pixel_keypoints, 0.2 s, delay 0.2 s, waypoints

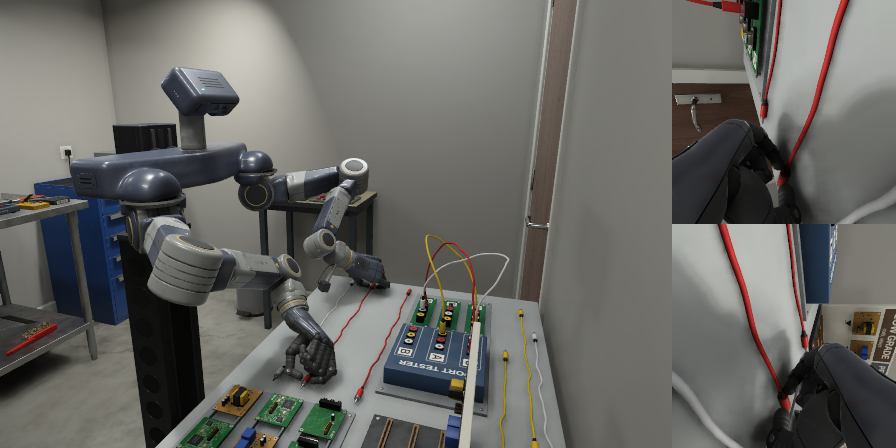R -60 304 830, -25 86 -45, 94 9 -34, 7, tips 17 32 106, 18 63 108, 7 44 74, -10 40 66, -21 39 60. L 110 184 1281, 23 53 82, -94 -8 32, 7, tips 17 -32 106, 18 -64 107, 6 -43 74, -10 -40 66, -22 -39 60. Base. Camera 508, 0 -97 -26

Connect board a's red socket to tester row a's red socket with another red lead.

R484647500462736499472740502t501503500i500494500m500500500r500500500l500500500 L529566500533592499539593501t501497500i501506500m500500499r500500499l500500500 B500500500
